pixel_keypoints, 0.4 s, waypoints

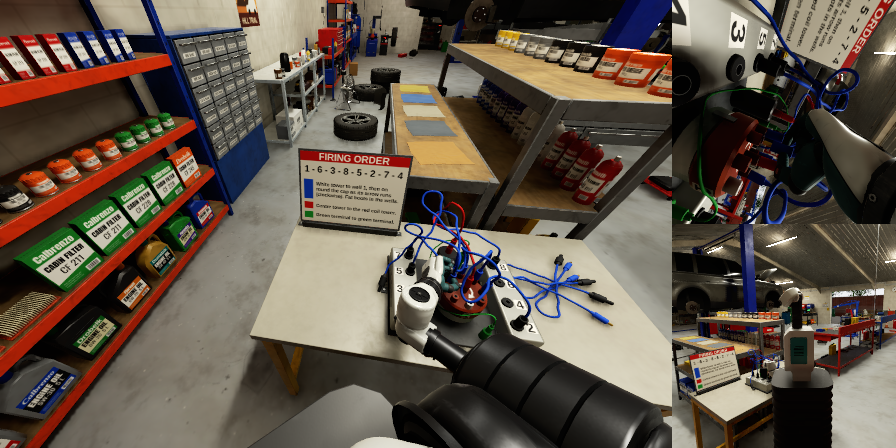R 335 148 656, 93 15 33, -15 -67 72, 3, tips 17 34 107, 18 58 109, 7 45 63, -10 43 56, -22 42 51. Base. Head -30 42. Camera 725, 0 -74 -67

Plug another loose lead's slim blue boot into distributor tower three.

R582574507618582511615575502t504525484i506476481r500500500l501500500 B500500500
